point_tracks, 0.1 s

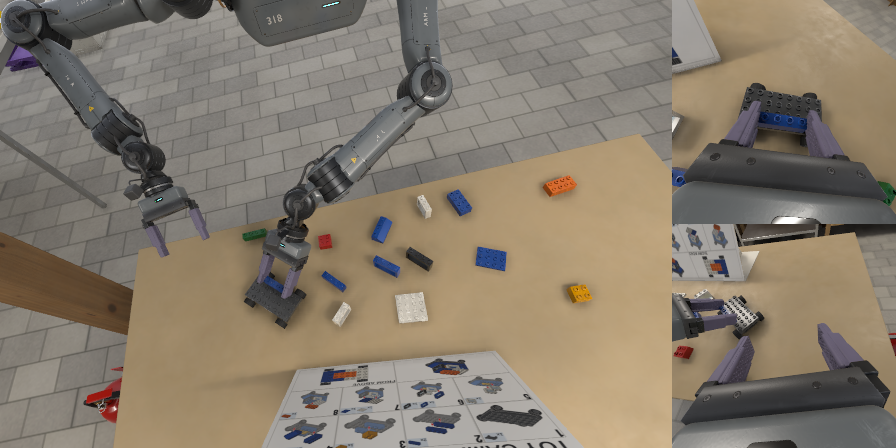R -351 44 781, 39 92 10, -92 39 -5, 90. L -141 140 786, -32 91 27, -84 -41 37, 63. Camera 785, -15 -47 -87
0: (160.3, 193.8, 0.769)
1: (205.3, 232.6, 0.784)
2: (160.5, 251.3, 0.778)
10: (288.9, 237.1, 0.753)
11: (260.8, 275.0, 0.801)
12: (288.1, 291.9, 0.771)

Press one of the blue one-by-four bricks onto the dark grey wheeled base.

0: (160.4, 193.7, 0.770)
1: (205.3, 232.5, 0.784)
2: (160.6, 251.2, 0.779)
10: (290.5, 238.5, 0.762)
11: (264.7, 276.6, 0.810)
12: (288.6, 291.3, 0.784)
